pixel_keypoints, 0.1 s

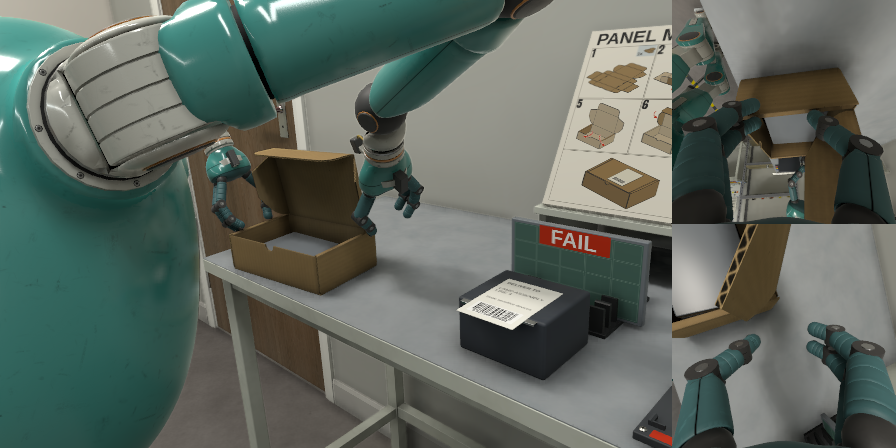R 87 -11 928, 11 62 78, 80 -52 30, 52, tips 0 -35 145, 12 34 146, -12 33 147. L -166 -12 1093, 43 90 -4, 76 -34 55, 51, tips 0 35 145, 12 -34 146, -12 -33 146. Base. Camera 1192, -9 -95 -31

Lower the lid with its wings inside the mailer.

R535390510532491499559447511t500500500i500500500m500500500 L392421504433494506400512503t500503501i500500500m500499503 B500500500
